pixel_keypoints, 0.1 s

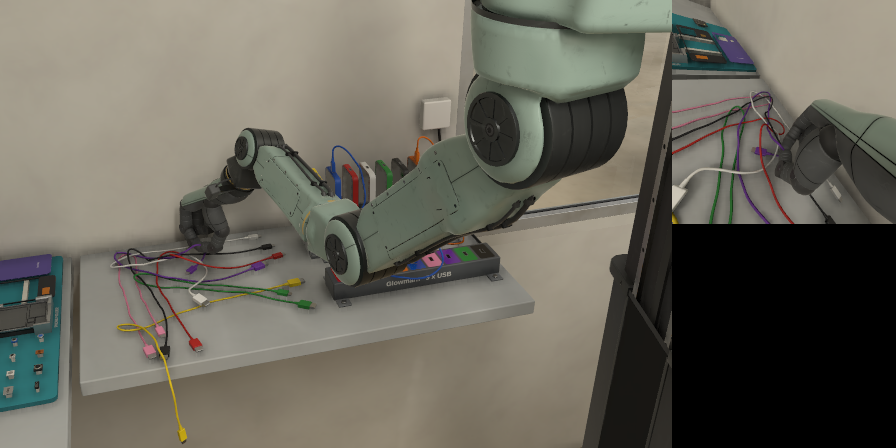R -252 53 1470, -7 92 38, -76 -30 58, 0, tips 22 49 128, 26 60 129, 8 54 76, -13 51 68. Camera 1612, -1 -88 -47

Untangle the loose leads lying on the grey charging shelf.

R365453494370543498365536500t506527480i506475479m500500500r500499501
